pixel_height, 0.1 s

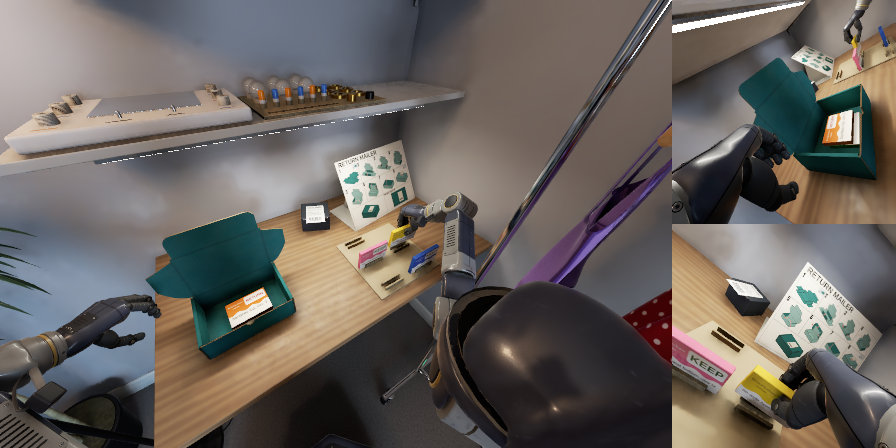R 251 546 621, -9 99 14, -51 -17 84, 9, tips 16 32 124, 21 56 126, 4 56 125, -12 55 121, -27 56 109. L -430 501 244, 11 93 35, -29 37 -88, 33, tips 14 -23 124, 21 -70 125, 4 -70 125, -13 -72 122, -28 -73 110. Base. Camera 651, 0 64 77, 100 0 0

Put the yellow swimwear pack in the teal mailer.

R405220147500500500491t501517494i499490496m500497499r501498499l500500500 L145324150500500500499t500500499i500500500m500500500r500500500l500500500
